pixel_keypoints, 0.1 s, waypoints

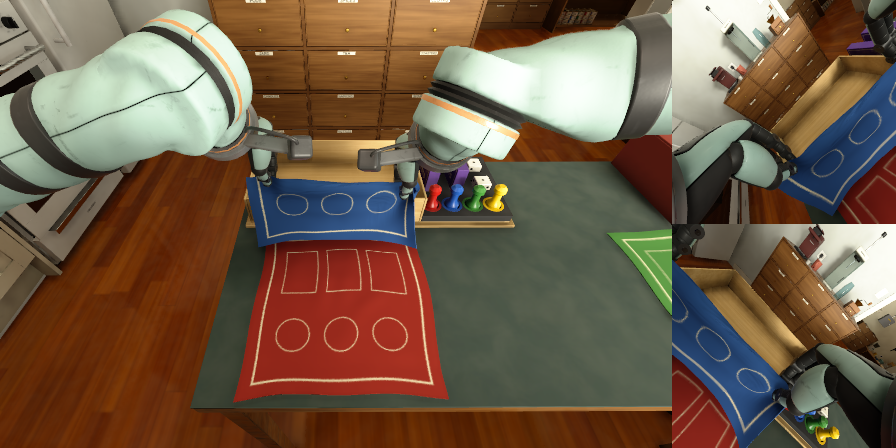R 92 -45 427, 0 67 75, 0 -75 67, 0, tips 10 37 102, 16 49 105, 2 50 105. L -93 -60 410, 0 62 78, 0 78 -62, 0, tips 14 -38 102, 19 -47 105, 2 -44 103. Base. Head 0 28. Camera 402, 0 -67 -75

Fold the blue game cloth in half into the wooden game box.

R581324521565449521563437513t507525486i501481491m501489495 L412291536430431516432417517t503476486i498519491m501506496 B500500500 E501500
